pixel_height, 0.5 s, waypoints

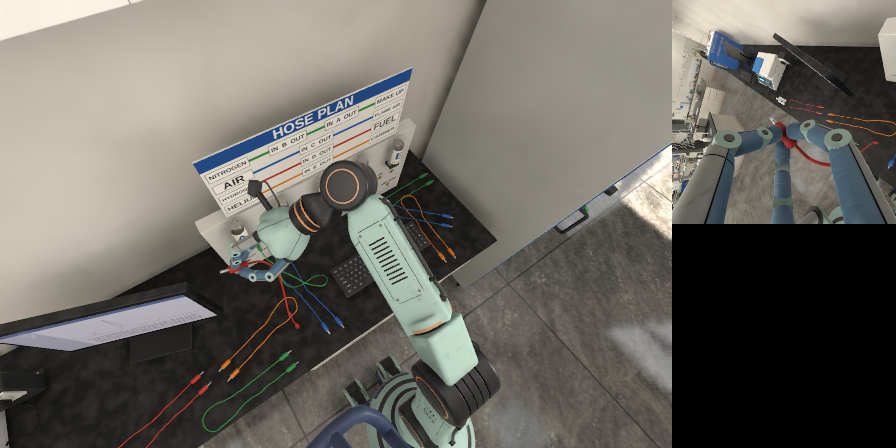R -165 524 191, -76 58 -29, 54 81 21, 9, tips 0 -11 143, 12 5 144, -12 5 144. Base. Camera 1216, 1 89 46, 100 -1 0

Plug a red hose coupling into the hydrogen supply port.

R278247618501504496491t500501500i485499493m515498492 B500500500
